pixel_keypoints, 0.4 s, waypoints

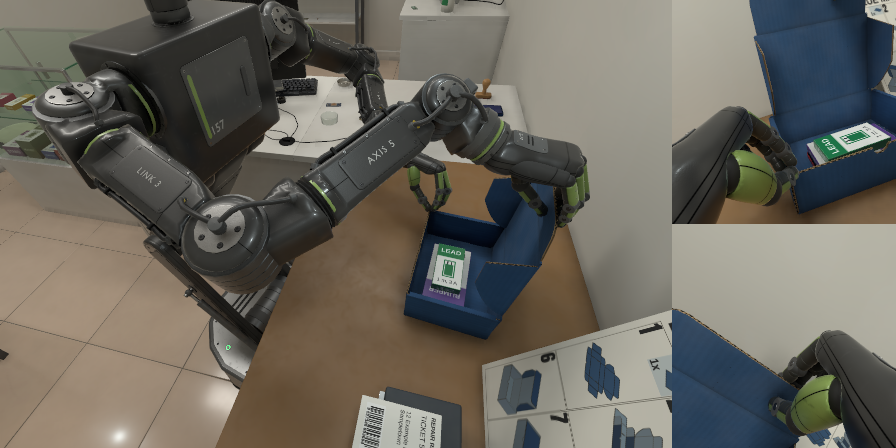R 306 -24 469, 45 72 53, 82 -10 -56, 0, tips 15 35 124, 21 49 125, 4 50 124, -12 49 122, -28 54 109. L 214 -41 752, 17 97 15, -85 7 53, 0, tips 17 -42 123, 21 -54 124, 5 -56 124, -13 -52 121, -28 -54 109. Base. Camera 609, -6 -69 -72

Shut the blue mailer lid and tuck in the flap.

R651379578686474523700467518t502519493i499492497m500499499r501496498l501498499 L586397507589476508597475509t499497499i500501500m499501500r500501500l501500500 B500500500
